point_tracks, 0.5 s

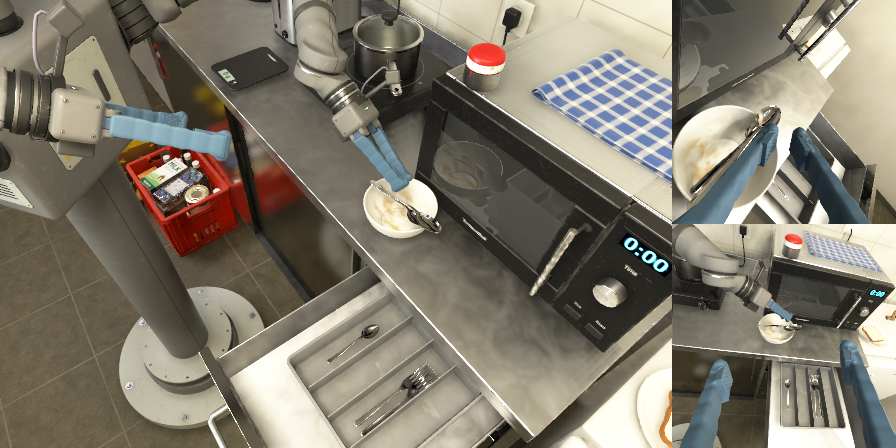R -175 -114 570, 76 4 65, 60 34 -72, 124. L 118 -81 827, 58 80 11, -36 38 -85, 15. Camera 1660, -1 -62 -79
0: (90.5, 114.0, 0.492)
1: (176.1, 122.8, 0.623)
2: (219.9, 144.7, 0.518)
10: (361.6, 124.5, 0.813)
11: (397.0, 181.8, 0.812)
12: (401.6, 176.1, 0.842)

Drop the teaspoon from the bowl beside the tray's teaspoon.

0: (90.5, 114.0, 0.492)
1: (176.2, 122.8, 0.623)
2: (219.9, 144.8, 0.518)
10: (366.2, 115.2, 0.872)
11: (392.6, 172.0, 0.868)
12: (403.5, 165.1, 0.888)
